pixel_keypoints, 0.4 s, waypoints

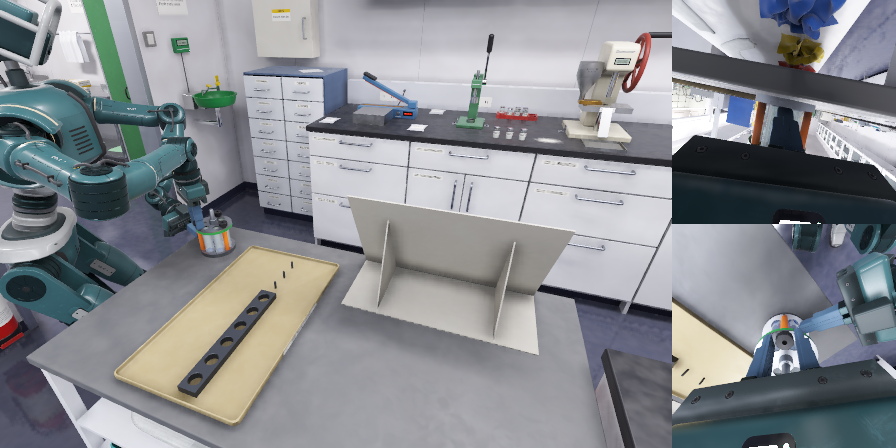R -386 -5 1029, 2 87 49, -60 -38 70, 29. L -393 39 1104, 78 57 -25, 54 -42 73, 0. Base. Camera 592, -2 -87 -49

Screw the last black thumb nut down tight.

R353436500371496516354495486 L342488503372520508365526503 B500500500
